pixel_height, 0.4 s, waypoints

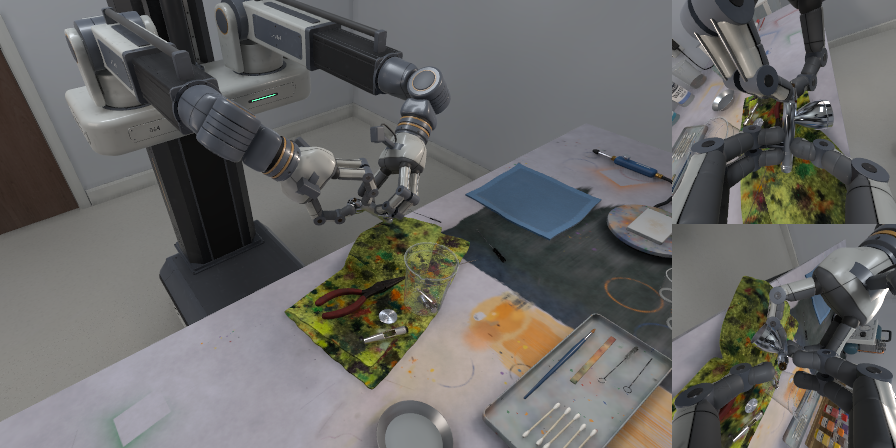R 28 411 565, 72 66 20, 67 -74 7, 17, tips 0 -18 129, 12 16 131, -12 16 131. L 59 442 575, -40 60 -69, -58 42 70, 5, tips 0 15 130, 12 -7 131, -12 -7 131. Camera 543, -2 62 78, 100 3 0

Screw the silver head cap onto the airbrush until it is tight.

R362202136427432481499t500500500i500500500m500500500 L378215102500500500495t500482489i500517486m500517486
